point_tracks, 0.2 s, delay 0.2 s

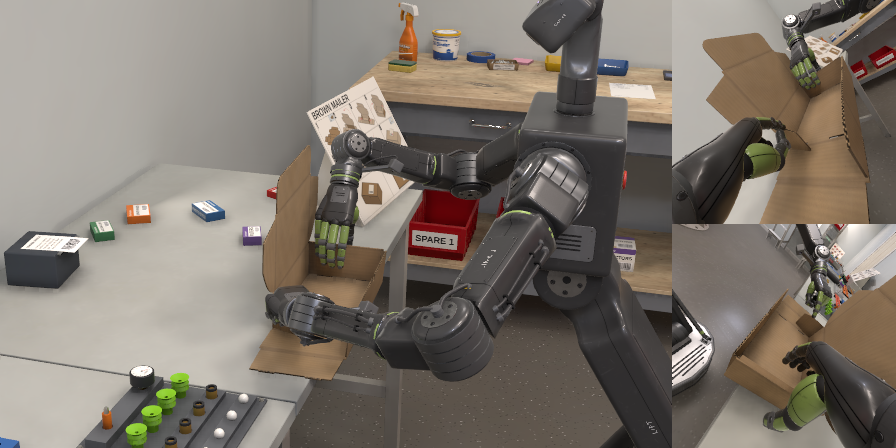R 15 59 2007, -2 93 37, -25 35 -90, 80, tips 15 1 124, 21 95 125, 4 97 125, -13 97 122, -27 90 109. L -75 189 1740, -15 64 75, 22 76 -61, 0, tips 33 -78 94, 30 -110 122, 5 -40 64, -10 -38 59, -22 -37 54. Base. Camera 1704, 1 -93 -36
0: (343.8, 196.8, 1.963)
1: (348.1, 242.9, 2.052)
2: (336.5, 261.1, 1.962)
3: (0.015, 0.001, 0.124)
4: (0.021, 0.095, 0.125)
5: (0.004, 0.097, 0.125)
6: (-0.013, 0.097, 0.122)
7: (-0.027, 0.090, 0.109)
10: (301.3, 289.3, 1.650)
11: (294.1, 333.9, 1.734)
12: (291.8, 324.6, 1.746)
13: (0.033, -0.078, 0.094)
14: (0.030, -0.110, 0.122)
15: (0.005, -0.040, 0.064)
16: (-0.010, -0.038, 0.059)
17: (-0.022, -0.037, 0.054)
base: (0.000, 0.000, 0.000)

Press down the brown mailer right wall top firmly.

0: (344.2, 209.9, 1.981)
1: (347.6, 256.1, 2.063)
2: (337.7, 272.2, 1.986)
3: (0.015, 0.009, 0.124)
4: (0.021, 0.087, 0.125)
5: (0.004, 0.089, 0.125)
6: (-0.013, 0.089, 0.122)
7: (-0.028, 0.087, 0.109)
10: (301.3, 293.3, 1.654)
11: (294.4, 339.3, 1.735)
12: (292.2, 330.2, 1.748)
14: (0.028, -0.094, 0.127)
17: (-0.021, -0.037, 0.054)
base: (0.000, 0.000, -0.001)
